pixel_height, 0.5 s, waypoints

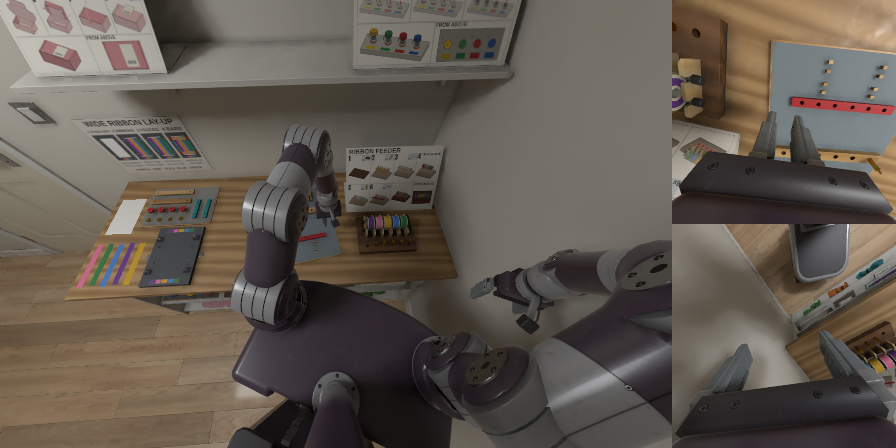R 417 605 130, 0 100 0, -93 0 36, 94. L -29 797 485, 0 100 1, -99 1 -13, 22. Base. Head 21 59. Camera 913, 0 86 51, 100 0 0

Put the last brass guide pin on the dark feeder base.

R494299308500500500500 L285208122509493502500 B500500500
